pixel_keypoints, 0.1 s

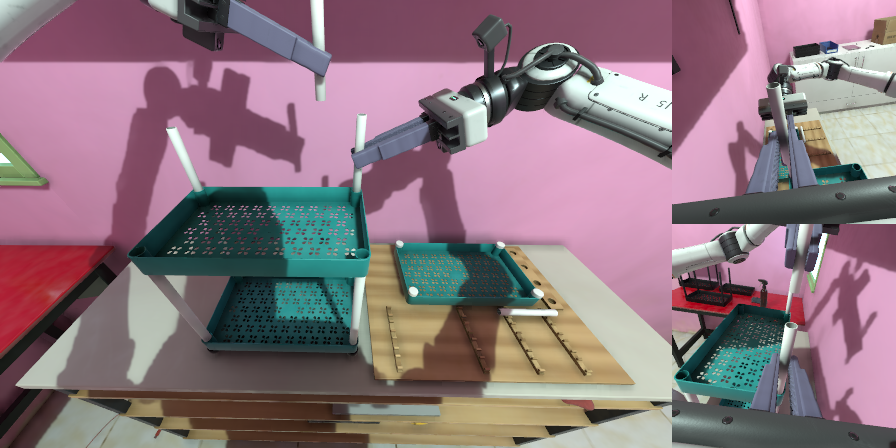R 40 -113 374, -91 32 28, 1 -64 77, 13. L -21 -212 293, 91 33 26, -1 64 -77, 13. Base. Head 0 40. Camera 518, 0 -77 -64

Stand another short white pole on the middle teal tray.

R595355508523405521522398494 L389179500482258518484257483 B500500500
